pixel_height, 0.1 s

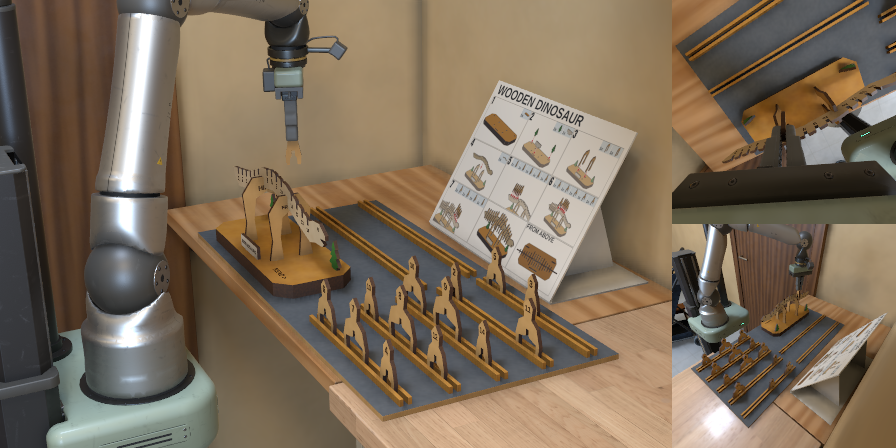R -94 521 1887, 0 100 0, 2 0 -100, 5. Base. Camera 750, -1 34 94, 100 3 0

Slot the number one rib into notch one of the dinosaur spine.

R272126229500485500495 B500500500
